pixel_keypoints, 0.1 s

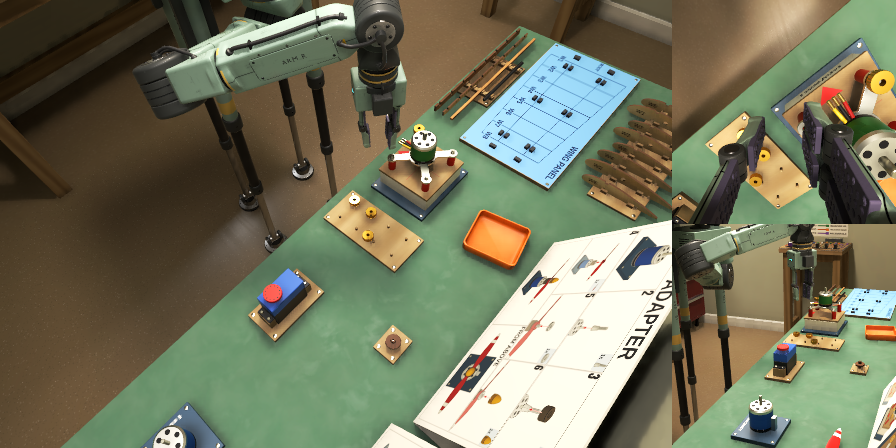R 80 -165 872, 8 52 85, 99 -15 0, 32. Camera 1648, -8 -53 -85

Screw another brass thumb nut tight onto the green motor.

R529315486517397481544377494
